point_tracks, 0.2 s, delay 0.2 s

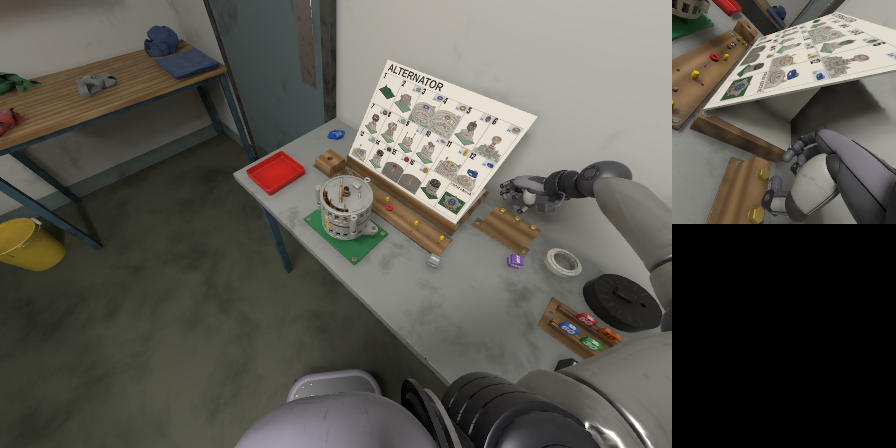R 462 -53 650, 1 58 81, -29 -78 56, 12, tips 14 22 91, 14 57 92, 5 36 63, -8 34 56. Base. Head -6 54. Camera 613, 0 -58 -81
0: (537.6, 169.1, 0.552)
1: (511.8, 207.7, 0.640)
2: (503.6, 198.9, 0.659)
3: (0.014, 0.022, 0.091)
4: (0.014, 0.057, 0.092)
5: (0.005, 0.036, 0.063)
6: (-0.008, 0.034, 0.056)
base: (0.000, 0.000, 0.000)
head: (-0.098, 0.949)

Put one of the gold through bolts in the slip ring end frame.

0: (529.2, 178.1, 0.575)
1: (505.0, 214.3, 0.663)
2: (497.6, 205.4, 0.682)
5: (0.005, 0.036, 0.062)
